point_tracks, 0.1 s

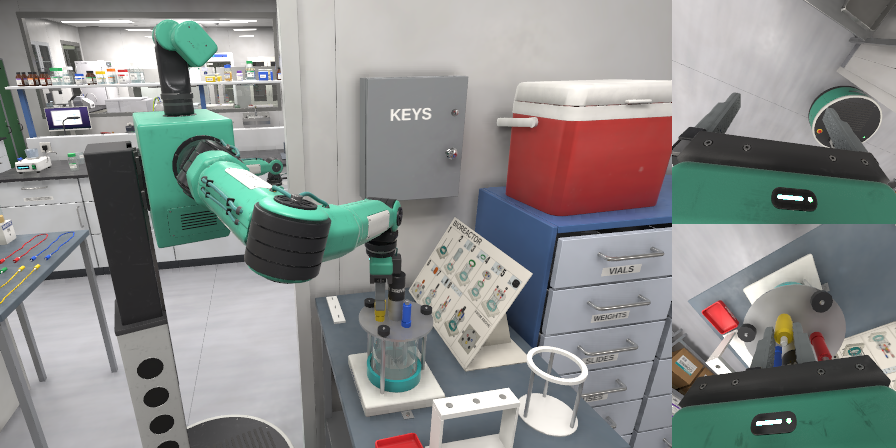R 100 176 954, 3 94 34, 7 -34 94, 24. L -272 -62 1925, 2 94 35, 44 30 -84, 110. Base. Camera 736, -2 -94 -35
0: (379.5, 251.9, 0.914)
1: (379.2, 305.2, 0.934)
2: (378.7, 295.4, 0.975)
10: (273.9, 184.2, 1.883)
11: (280.4, 213.6, 1.870)
12: (271.3, 205.8, 1.980)
base: (0.000, 0.000, 0.000)

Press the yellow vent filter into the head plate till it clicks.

0: (379.6, 251.7, 0.914)
1: (379.3, 306.5, 0.928)
2: (378.6, 294.0, 0.981)
10: (274.0, 184.2, 1.884)
11: (280.4, 213.6, 1.870)
12: (271.3, 205.8, 1.980)
